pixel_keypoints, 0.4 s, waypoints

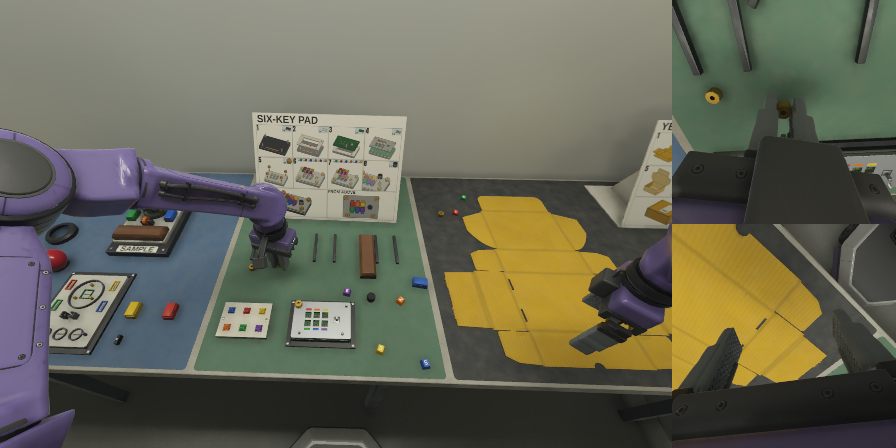R 446 173 494, 0 66 75, -66 56 -50, 94. L -141 98 708, 0 66 75, 96 22 -19, 16. Base. Camera 638, 0 -66 -75

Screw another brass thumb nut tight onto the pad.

R806595499 L465541348476587376463590361 B500500500
